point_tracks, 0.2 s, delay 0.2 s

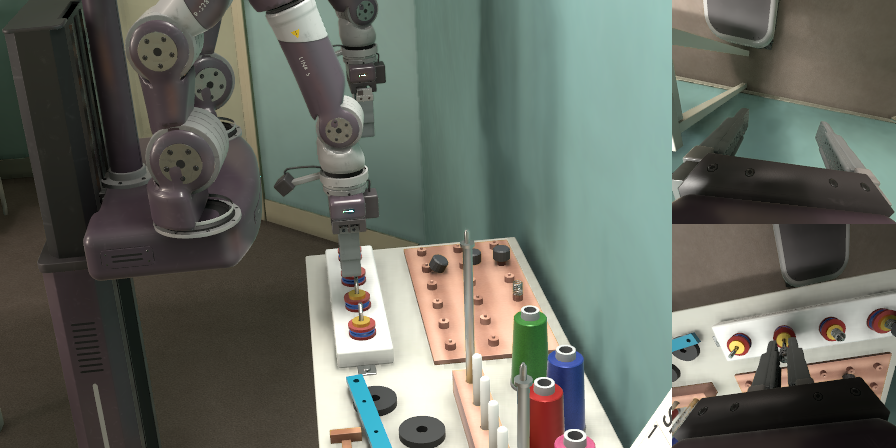R 22 61 1567, 7 91 41, -6 -40 91, 15. L 54 -198 2040, 7 91 41, -8 -40 91, 94. Base. Camera 776, -7 -91 -41
0: (344.1, 189.3, 1.518)
1: (350.5, 268.7, 1.551)
2: (348.7, 258.6, 1.582)
10: (359.0, 60.9, 1.991)
11: (360.0, 112.1, 2.092)
12: (366.0, 130.5, 1.988)
base: (0.000, 0.000, 0.000)

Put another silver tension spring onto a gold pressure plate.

0: (344.2, 196.9, 1.522)
1: (350.5, 275.5, 1.557)
2: (348.9, 266.1, 1.585)
10: (359.0, 61.0, 1.991)
11: (360.0, 112.1, 2.092)
12: (366.0, 130.5, 1.988)
